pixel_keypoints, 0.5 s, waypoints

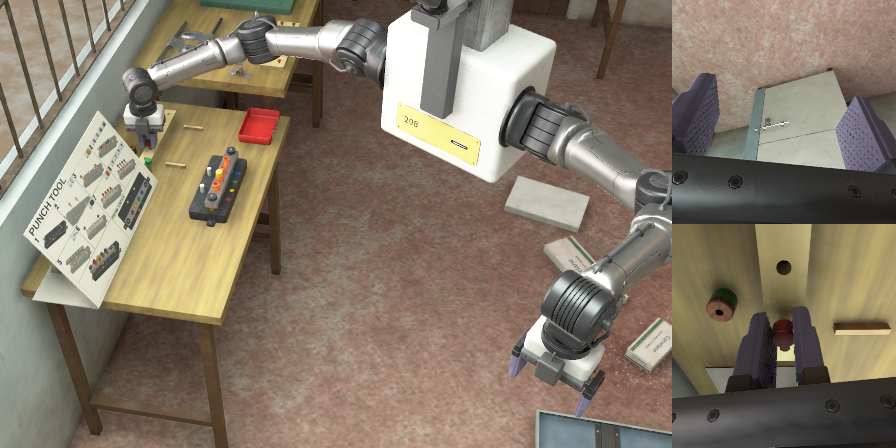R -494 -219 2181, -2 72 70, 100 1 2, 17. L 310 230 1194, -2 72 70, 78 45 -43, 94. Base. Camera 1428, 2 -72 -70

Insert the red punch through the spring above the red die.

R306311494308367494316367494 L730659500 B500500500
